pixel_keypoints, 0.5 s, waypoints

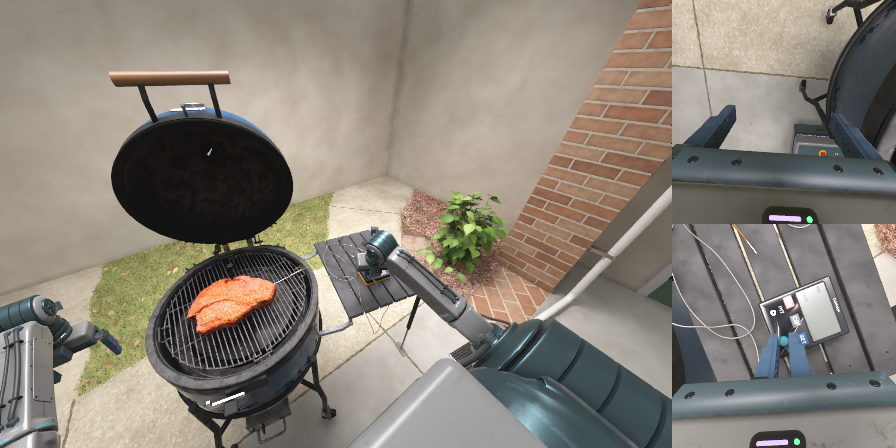R 118 170 799, -3 52 85, 100 -5 7, 10. L -650 363 586, 0 82 58, 83 -33 46, 110. Camera 656, 0 -81 -58

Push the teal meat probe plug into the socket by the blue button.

R538550503529570502534569501 L220670502
